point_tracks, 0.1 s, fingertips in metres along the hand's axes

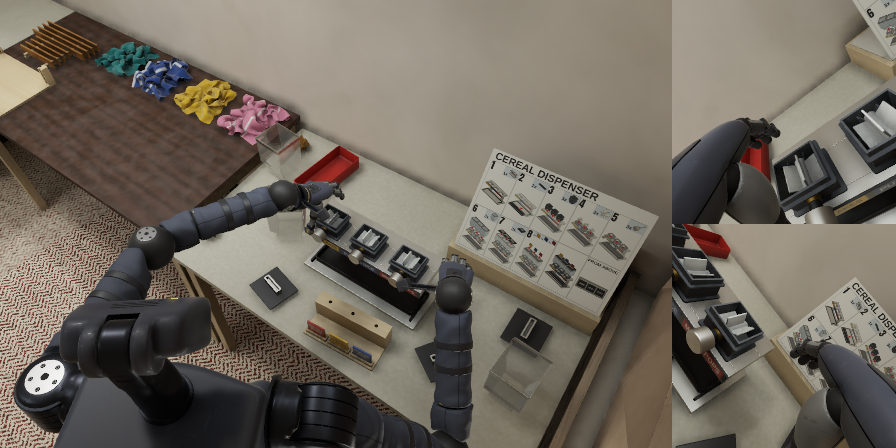R 257 161 1245, 9 56 82, 23 -82 53, 96, tips 15 -24 116, 21 118 116, 4 119 118, -13 120 114, -28 113 96. L -27 -28 1418, 12 54 83, -58 72 -38, 96, tips 15 20 119, 21 -113 120, 4 -114 121, -13 -115 118, -28 -110 98. Base. Camera 1337, -5 -62 -78
0: (448.0, 266.2, 1.146)
1: (440.6, 313.3, 1.215)
2: (446.8, 269.8, 1.276)
3 thumb: (0.015, -0.024, 0.116)
4 index: (0.021, 0.118, 0.116)
5 middle: (0.004, 0.119, 0.118)
6 ring: (-0.013, 0.120, 0.114)
7 little: (-0.028, 0.113, 0.096)
10: (318.4, 185.8, 1.319)
11: (312.2, 228.1, 1.396)
12: (337.5, 197.5, 1.440)
13 thumb: (0.015, 0.020, 0.119)
14 index: (0.021, -0.113, 0.120)
15 middle: (0.004, -0.114, 0.121)
16 ring: (-0.013, -0.115, 0.118)
17 little: (-0.028, -0.110, 0.098)
base: (0.000, 0.000, 0.000)

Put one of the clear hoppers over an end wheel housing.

0: (461.7, 273.9, 1.131)
1: (456.9, 321.9, 1.198)
2: (454.5, 276.8, 1.262)
3 thumb: (0.015, -0.025, 0.116)
4 index: (0.021, 0.118, 0.117)
6 ring: (-0.013, 0.119, 0.114)
7 little: (-0.028, 0.115, 0.093)
10: (318.4, 185.9, 1.319)
11: (312.2, 228.3, 1.396)
12: (337.5, 197.7, 1.441)
13 thumb: (0.015, 0.021, 0.119)
17 little: (-0.028, -0.112, 0.097)
